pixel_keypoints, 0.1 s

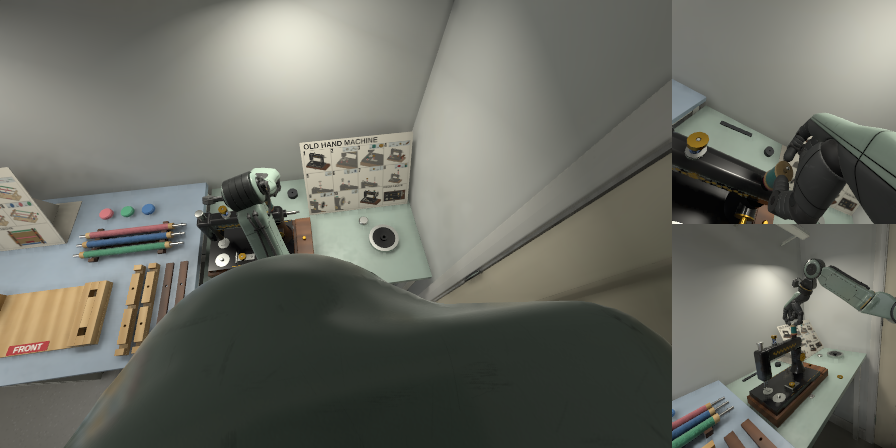R -214 -71 814, -4 46 89, 3 -89 46, 14, tips 22 33 130, 23 77 131, 8 54 78, -13 51 69. Base. Camera 982, 0 -47 -88

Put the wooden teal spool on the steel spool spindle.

R419426493427471491430454496t500499500i500502500m500500501r500500501 B500500500
